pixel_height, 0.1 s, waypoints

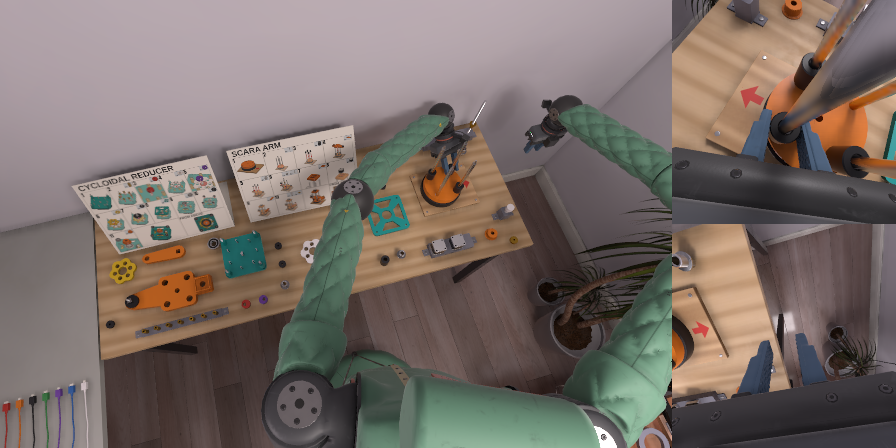R 677 1149 712, 0 100 1, 97 0 25, 28. L 419 1239 678, 32 76 -56, -86 0 -50, 29. Base. Camera 1329, 0 94 35, 100 0 0

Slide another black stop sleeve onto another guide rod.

R531147180499500500500 L451168090500501500515 B500500500
